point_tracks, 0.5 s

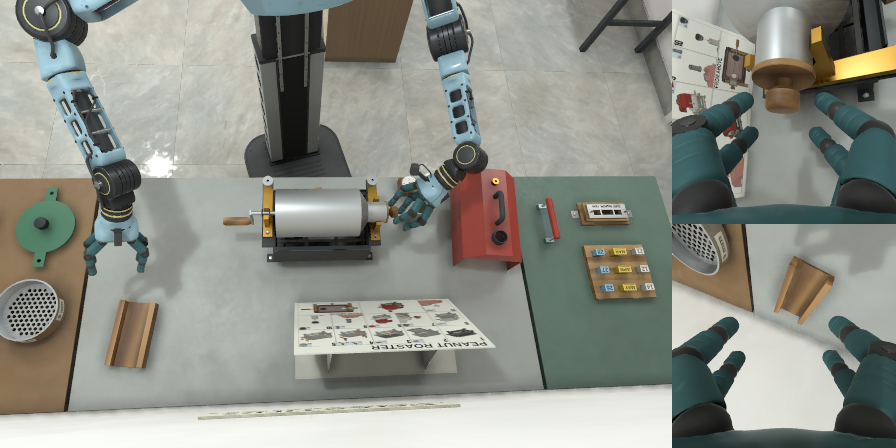R -489 88 1002, -26 80 53, 88 -2 47, 79, tips 18 -48 131, 19 47 131, -19 47 131, -19 -47 131. L 163 -24 1145, -70 59 41, -9 -63 77, 53, tips 19 34 131, 19 -34 131, -19 -33 131, -19 33 131. Base. Camera 2026, 8 -35 -93
0: (116.0, 218.8, 0.938)
1: (90.8, 263.7, 0.979)
2: (139.9, 260.9, 1.025)
3: (0.018, -0.048, 0.131)
4: (0.019, 0.047, 0.131)
5: (-0.019, 0.047, 0.131)
6: (-0.019, -0.047, 0.131)
10: (435.9, 184.1, 1.096)
11: (396.1, 204.9, 1.173)
12: (401.8, 222.5, 1.117)
13: (0.019, 0.034, 0.131)
14: (0.019, -0.034, 0.131)
15: (-0.019, -0.033, 0.131)
16: (-0.019, 0.033, 0.131)
base: (0.000, 0.000, 0.000)

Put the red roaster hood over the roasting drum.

0: (116.0, 218.8, 0.938)
1: (90.9, 263.6, 0.979)
2: (140.0, 260.8, 1.025)
3: (0.018, -0.047, 0.131)
4: (0.019, 0.048, 0.131)
5: (-0.019, 0.048, 0.131)
6: (-0.019, -0.048, 0.131)
10: (451.5, 168.8, 1.067)
11: (414.5, 193.9, 1.153)
12: (418.0, 209.9, 1.094)
14: (0.019, -0.035, 0.130)
15: (-0.019, -0.034, 0.131)
16: (-0.019, 0.034, 0.131)
